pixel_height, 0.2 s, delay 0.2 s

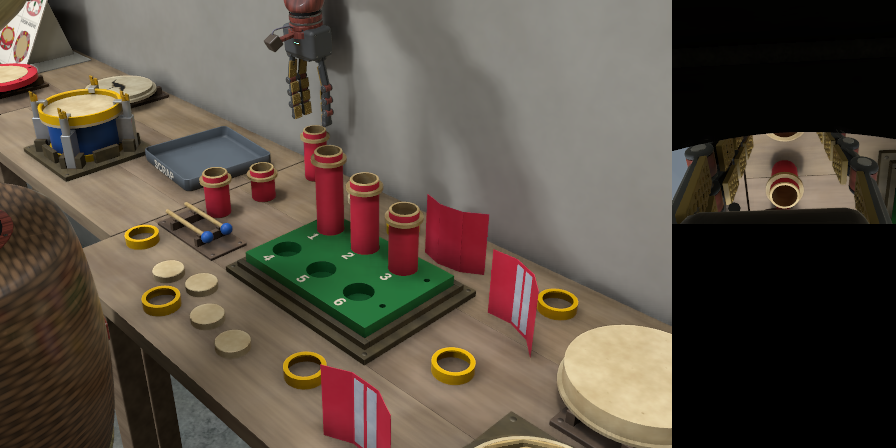R -59 584 1484, 4 100 3, 67 0 -75, 65. Base. Camera 732, -1 50 87, 100 2 0

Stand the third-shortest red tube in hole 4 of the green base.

R313121126 B500500500
